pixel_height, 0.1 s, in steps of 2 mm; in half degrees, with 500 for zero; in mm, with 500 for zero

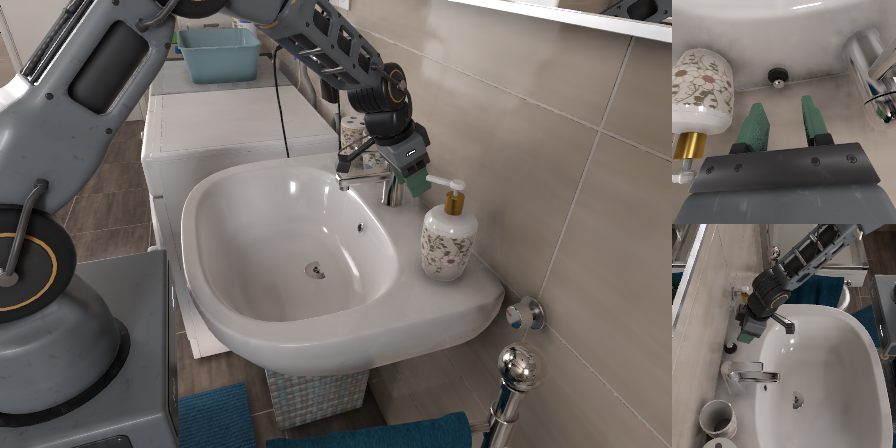R 143 348 687, 41 90 13, -32 0 95, 42. Camera 1333, 1 54 84, 100 -1 0

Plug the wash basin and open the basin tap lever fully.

R416182490501500498500
